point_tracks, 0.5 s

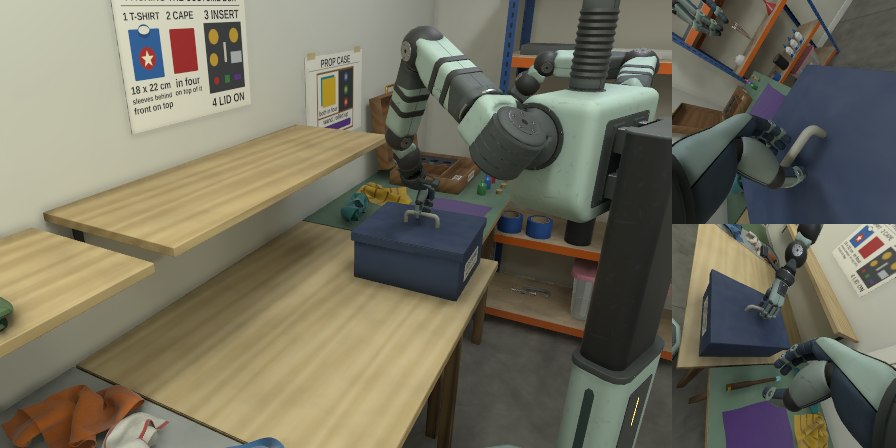R 455 -224 1513, 0 92 39, -97 9 -22, 27, tips 13 19 104, 20 59 105, 6 59 105, -8 33 55. L 236 -30 1413, -3 92 39, -58 30 -76, 36, tips 12 -15 105, 18 -64 105, 4 -64 105, -11 -64 102. Base. Camera 693, 0 -92 -39
0: (495.8, 104.5, 1.466)
1: (498.2, 145.6, 1.518)
2: (483.6, 146.5, 1.507)
3: (0.013, 0.019, 0.104)
4: (0.020, 0.059, 0.105)
5: (0.006, 0.059, 0.105)
6: (-0.008, 0.033, 0.055)
10: (425.9, 169.6, 1.366)
11: (417.0, 215.0, 1.392)
12: (426.3, 209.1, 1.434)
13: (0.012, -0.015, 0.105)
14: (0.018, -0.064, 0.105)
15: (0.004, -0.064, 0.105)
16: (-0.011, -0.064, 0.102)
base: (0.000, 0.000, 0.000)

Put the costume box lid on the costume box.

0: (495.9, 104.5, 1.466)
1: (498.2, 145.6, 1.518)
2: (483.7, 146.6, 1.507)
10: (427.0, 159.6, 1.356)
11: (417.6, 205.7, 1.380)
12: (427.7, 199.6, 1.426)
13: (0.012, -0.013, 0.105)
14: (0.018, -0.066, 0.105)
15: (0.004, -0.066, 0.105)
16: (-0.011, -0.066, 0.102)
base: (0.000, 0.000, -0.001)
